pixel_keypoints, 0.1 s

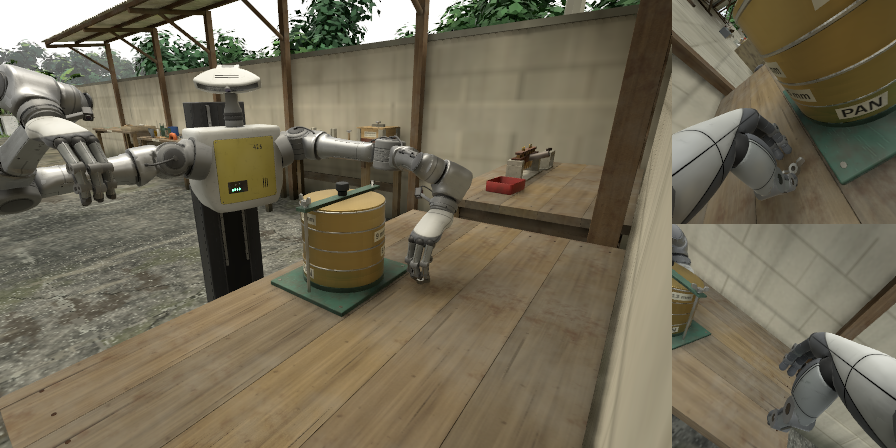R -413 -51 613, 22 96 17, 78 -7 -62, 61, tips 12 12 134, 25 90 136, 6 89 135, -11 90 131. L 207 110 870, 1 95 31, 64 -25 73, 30, tips 15 -28 134, 25 -74 136, 7 -73 135, -11 -74 132. Base. Camera 424, -2 -95 -32

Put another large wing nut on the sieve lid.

R236350500252459503270450498t500500500i500500500m500501500r500500500 L586500501588564505577575498t500500500m500500500r500500500 B500500500
